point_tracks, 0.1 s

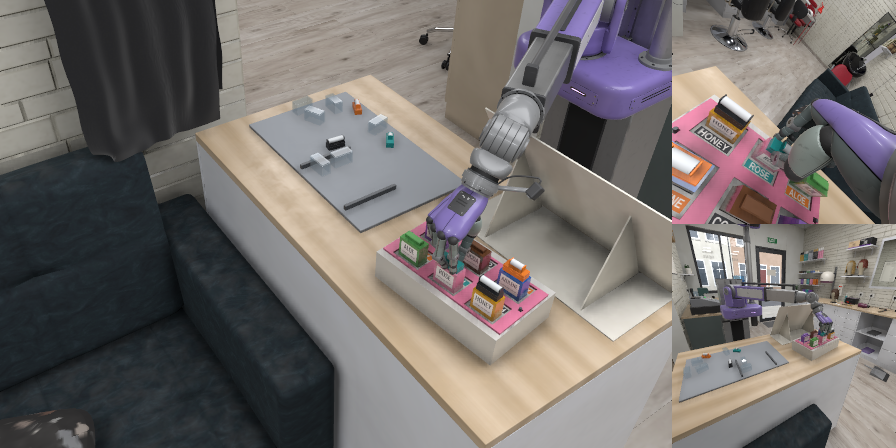R 207 66 1240, -2 76 65, -73 44 -53, 12, tips 16 32 121, 25 60 122, 6 60 123, -8 29 65, -17 31 57. Base. Camera 1869, 1 -76 -65
0: (461.6, 208.0, 1.162)
1: (458.3, 256.3, 1.249)
2: (446.6, 264.8, 1.232)
3: (0.016, 0.032, 0.121)
4: (0.025, 0.060, 0.122)
5: (0.006, 0.060, 0.123)
6: (-0.008, 0.029, 0.065)
7: (-0.017, 0.031, 0.057)
base: (0.000, 0.000, 0.000)

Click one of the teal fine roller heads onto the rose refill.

0: (461.8, 205.3, 1.158)
1: (456.5, 255.3, 1.241)
2: (449.2, 260.6, 1.231)
3: (0.023, 0.075, 0.093)
4: (0.019, 0.036, 0.113)
5: (0.004, 0.034, 0.109)
6: (-0.008, 0.029, 0.063)
7: (-0.017, 0.030, 0.058)
